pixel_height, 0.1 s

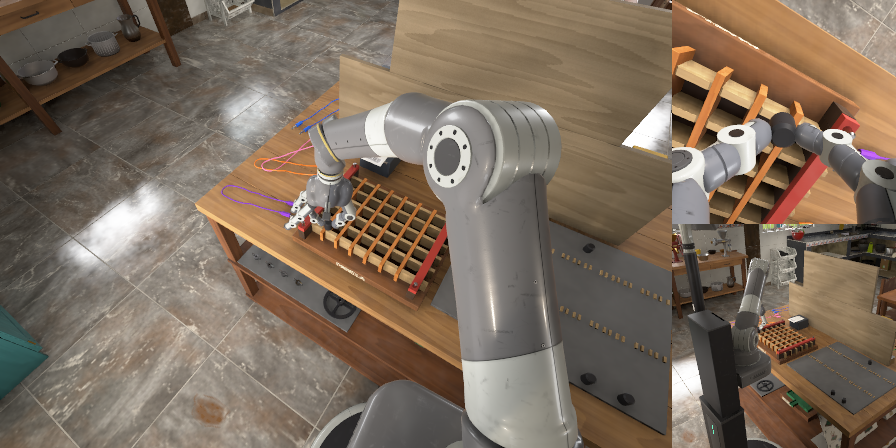R -21 724 541, -5 100 0, -99 -5 12, 17, tips 0 -22 175, 30 106 172, 0 19 177, -30 101 174. Base. Camera 872, 0 81 59, 100 0 0

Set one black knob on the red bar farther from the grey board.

R313214146501495501485t500516494i500504497m500477490r500500500 B500500500
